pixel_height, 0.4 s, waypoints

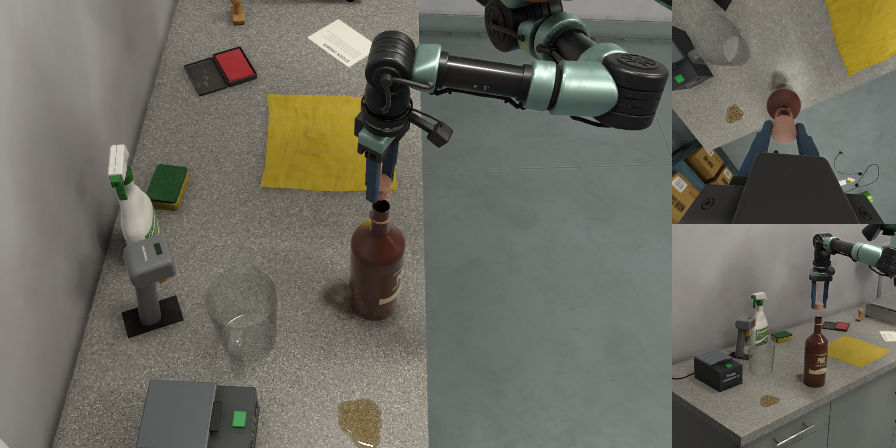R 69 885 739, 0 100 0, 55 0 84, 34. Camera 1217, 0 80 60, 100 0 0

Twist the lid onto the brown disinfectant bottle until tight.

R381195308500500500466
